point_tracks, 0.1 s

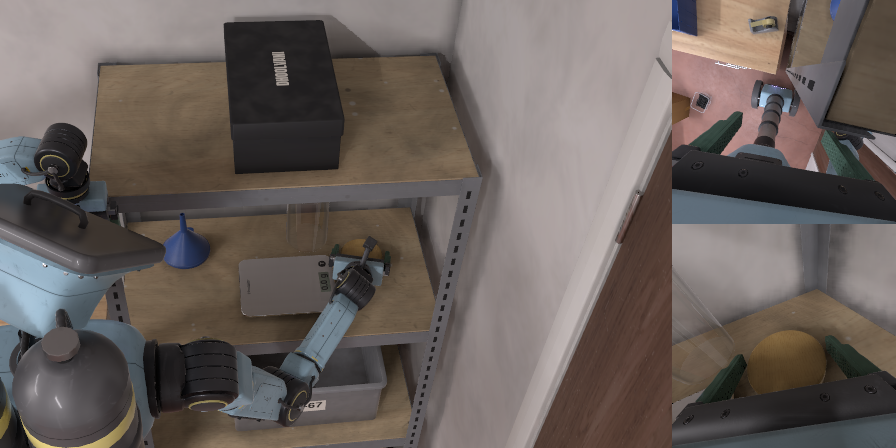R 61 70 2031, 10 -35 93, 99 14 -6, 110. L -447 30 1501, -6 70 72, 99 -6 13, 110. Camera 2558, 6 -70 -72
0: (356.8, 272.6, 1.919)
1: (333.7, 248.5, 2.034)
2: (387.8, 256.0, 2.027)
10: (69.4, 190.6, 1.415)
11: (118.7, 237.7, 1.509)
12: (42.7, 242.0, 1.492)

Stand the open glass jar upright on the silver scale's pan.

0: (356.8, 268.3, 1.900)
1: (333.4, 244.3, 2.015)
2: (388.0, 251.9, 2.008)
